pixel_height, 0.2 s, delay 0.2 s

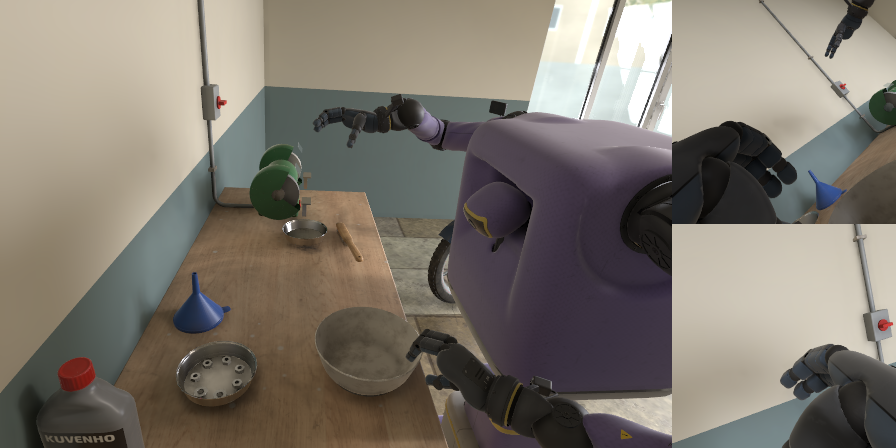R 9 221 978, -62 50 -61, -78 -26 57, 83, tips 17 -11 104, 26 92 107, 7 92 107. L 170 469 487, -53 67 52, 56 73 -38, 33, tips 16 -16 106, 26 -65 107, 7 -65 107. Camera 639, 3 43 90, 100 -6 0

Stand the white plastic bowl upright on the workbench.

R333133418499500500500 L440372151491510506500t500500500i500499500m500499500
